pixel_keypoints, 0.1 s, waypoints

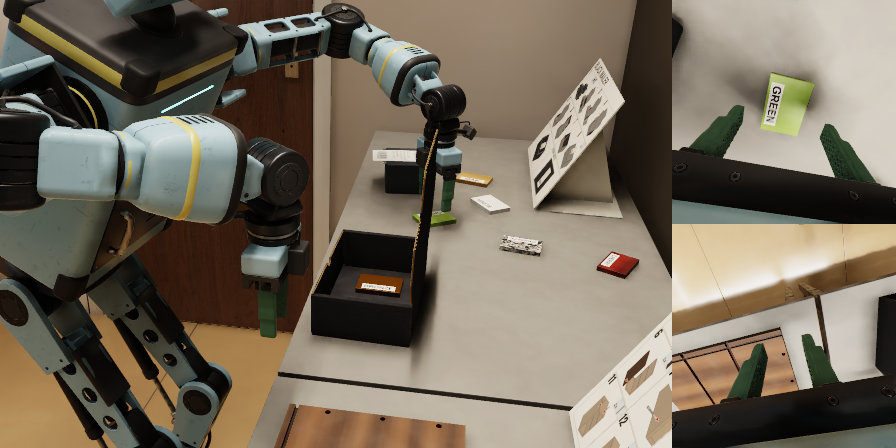R -82 125 966, -2 90 43, 21 -42 89, 40. L 213 -58 1566, -2 90 44, 38 41 -83, 87. Base. Camera 669, 1 -90 -43

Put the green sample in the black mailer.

R435518500431656500444621500 L601391503609484504584455503 B500500500
